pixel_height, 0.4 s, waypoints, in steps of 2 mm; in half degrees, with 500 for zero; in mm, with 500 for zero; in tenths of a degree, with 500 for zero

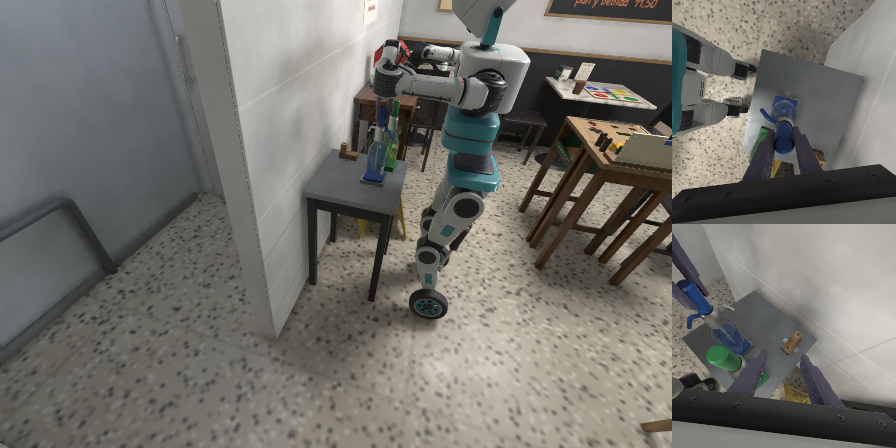R 264 471 1542, -56 81 -18, -30 0 95, 60. L 221 477 1311, 0 100 0, -100 0 -9, 31. Base. Camera 1496, 3 64 77, 100 -4 0

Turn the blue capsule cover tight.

R385098513 L381116509500486500510 B500500500
